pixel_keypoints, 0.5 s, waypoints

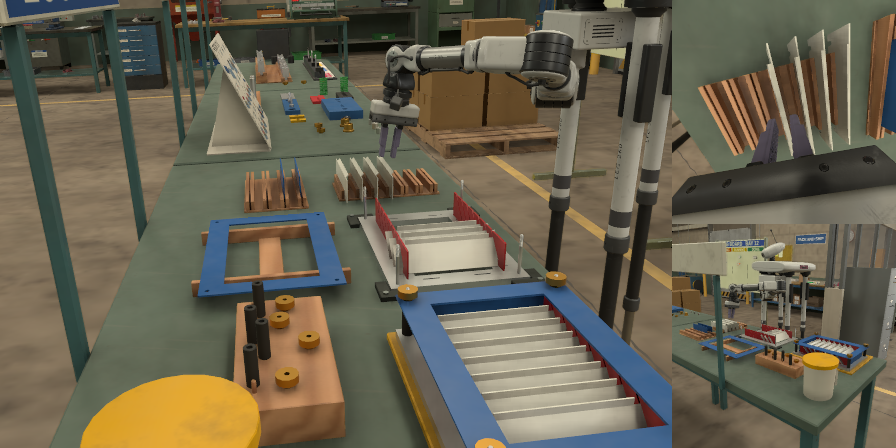R 128 -177 1553, -13 93 33, -98 -8 -16, 18. Base. Camera 488, -3 -93 -36

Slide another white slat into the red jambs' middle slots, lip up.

R554351512 B500500500
